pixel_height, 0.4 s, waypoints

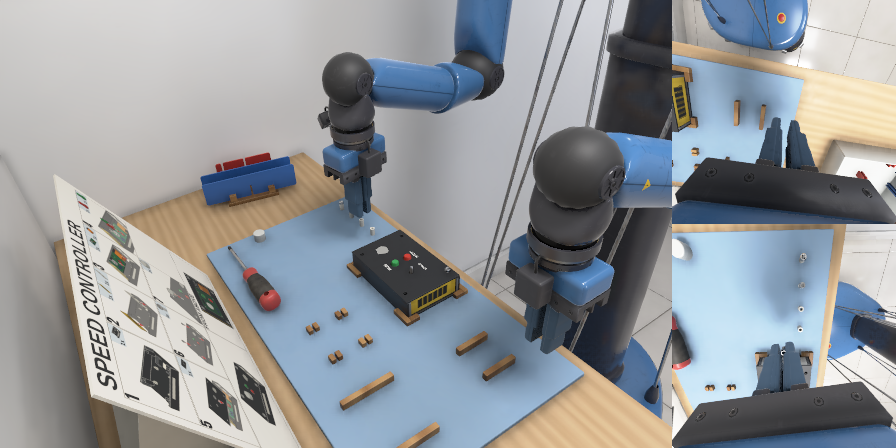R -8 477 725, 0 100 1, 76 0 65, 7. L 198 471 410, 0 100 0, 51 0 -86, 12. Camera 566, -6 57 82, 99 10 0

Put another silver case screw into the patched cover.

R359217090499422500493 L543333095
